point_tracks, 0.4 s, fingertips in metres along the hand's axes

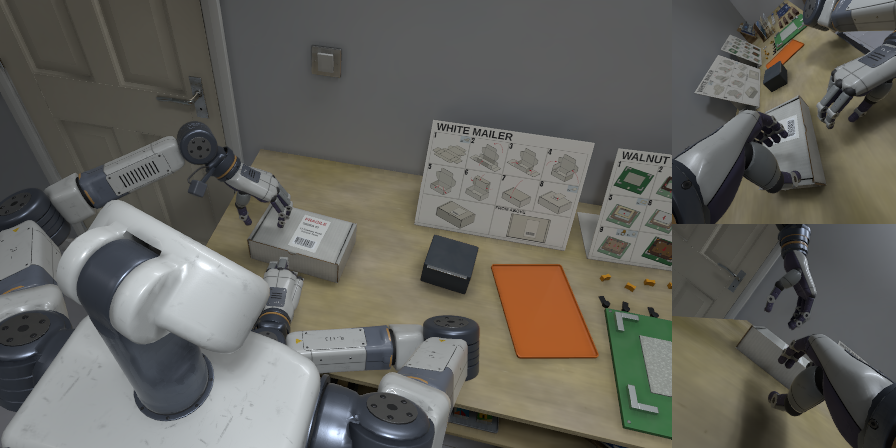R -118 129 1047, 4 5 100, 8 -100 5, 46, tips 15 16 124, 24 77 125, 7 77 126, -10 41 66, -21 39 59. L -154 -8 1065, 3 69 72, -100 -1 6, 55, tips 15 -12 124, 21 -82 125, 4 -82 125, -13 -82 122, -27 -85 109. Base. Camera 894, 2 -69 -72
0: (269.2, 288.6, 0.928)
1: (277.8, 299.5, 1.046)
2: (280.5, 268.5, 1.049)
3 thumb: (0.015, 0.016, 0.124)
4 index: (0.024, 0.077, 0.125)
5 middle: (0.007, 0.077, 0.126)
6 ring: (-0.010, 0.041, 0.066)
7 little: (-0.021, 0.039, 0.059)
10: (255.1, 177.2, 0.978)
11: (246.0, 219.2, 1.067)
12: (280.7, 219.6, 1.063)
13 thumb: (0.015, -0.012, 0.124)
14 index: (0.021, -0.082, 0.125)
15 middle: (0.004, -0.082, 0.125)
16 ring: (-0.013, -0.082, 0.122)
17 little: (-0.027, -0.085, 0.109)
base: (0.000, 0.000, 0.000)

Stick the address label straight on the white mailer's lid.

0: (265.6, 293.2, 0.920)
1: (274.4, 304.4, 1.038)
2: (276.7, 272.9, 1.042)
6 ring: (-0.010, 0.040, 0.065)
10: (218.2, 159.7, 0.975)
11: (214.0, 204.9, 1.062)
12: (249.1, 201.1, 1.063)
14 index: (0.021, -0.083, 0.125)
15 middle: (0.004, -0.083, 0.125)
17 little: (-0.027, -0.084, 0.109)
